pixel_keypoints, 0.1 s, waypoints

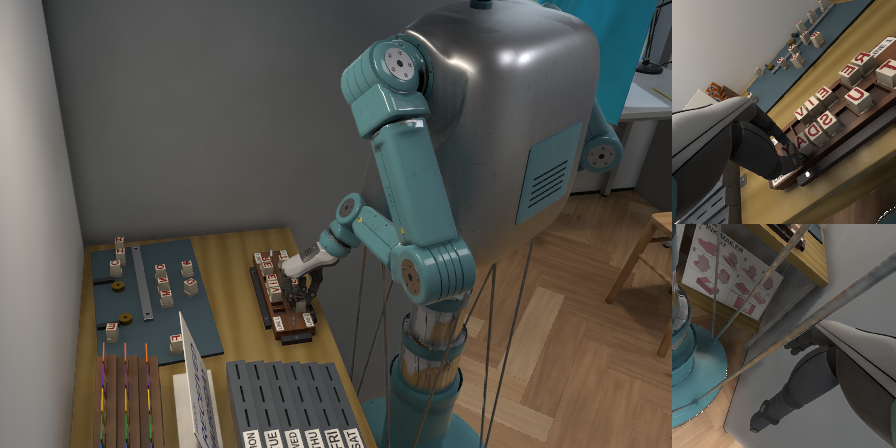R 220 49 1598, 8 85 52, -99 2 12, 96, tips 15 -12 123, 21 106 124, 4 106 125. L -74 153 1298, -7 85 51, 96 -9 28, 7, tips 15 -31 124, 16 -60 125, 6 -45 63. Base. Camera 869, 7 -85 -53

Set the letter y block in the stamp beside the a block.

R587465500611527500564529500 L465539501467612500458614501t502486496i502514495m500500500 B500500500
